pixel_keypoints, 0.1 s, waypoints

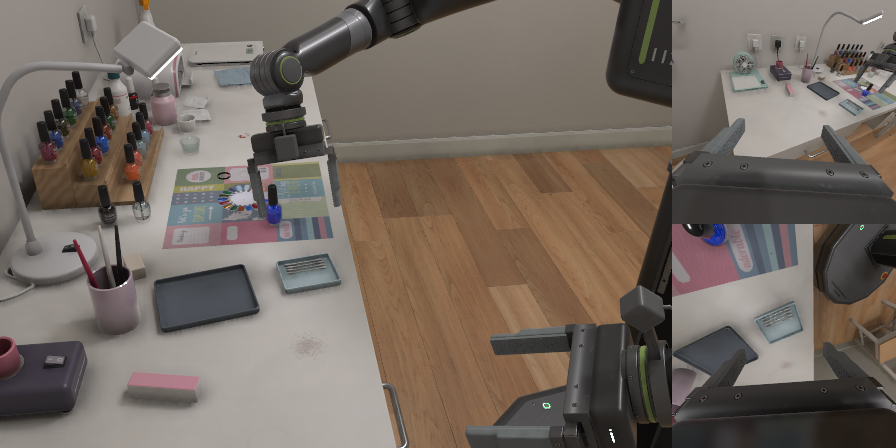R -59 -32 1073, 15 97 19, 99 -14 -8, 110. L 148 153 625, -85 15 50, 36 -53 77, 110. Camera 669, 0 -84 -54

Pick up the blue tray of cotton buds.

R456396532427514504503496540 L792738500667674500643824500
